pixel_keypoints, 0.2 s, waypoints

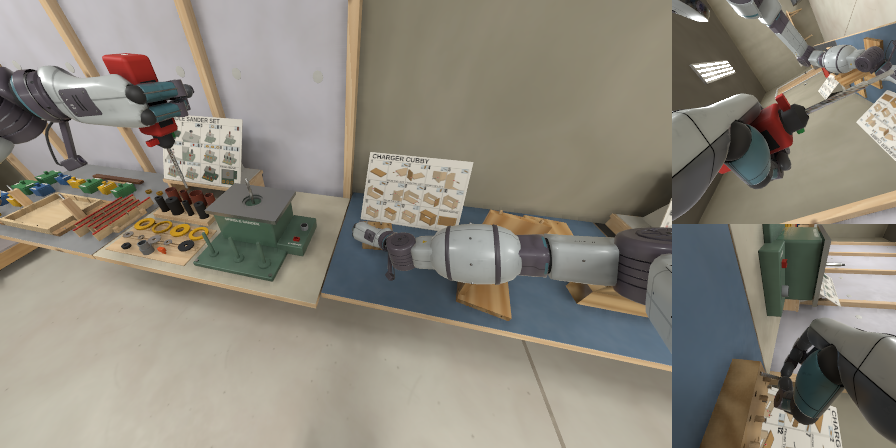R 127 20 869, 23 -17 96, -93 -34 16, 0, tips 25 46 133, 28 66 135, 8 56 79. L -260 -230 403, 56 -52 64, -82 -28 49, 0, tips 13 -57 141, 27 -38 131, 8 -44 97. Base. Head -11 41. Camera 1442, 0 -76 -66

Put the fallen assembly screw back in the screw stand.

R528518504t501503499i501496497m500500500 L275326497353308499358308499t504482492i499503497m500505495 B500500500
